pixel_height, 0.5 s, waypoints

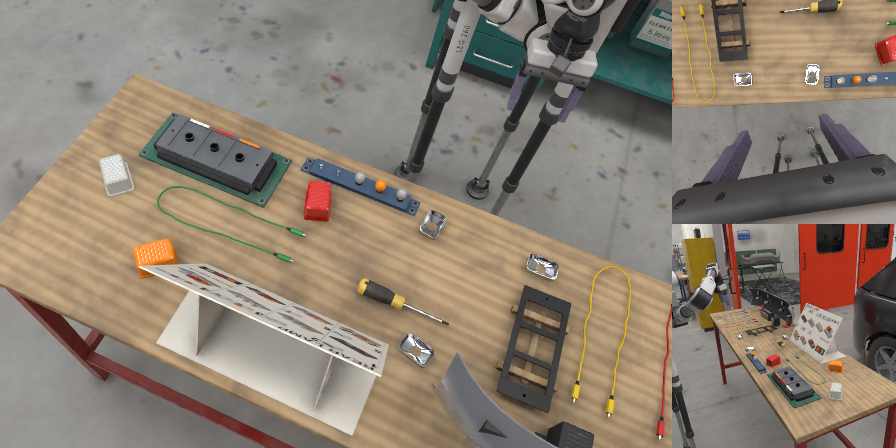R 439 765 726, -5 98 -21, -97 0 23, 87. Base. Camera 1106, 7 86 51, 100 -8 0

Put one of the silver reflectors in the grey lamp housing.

R502143265493566505500
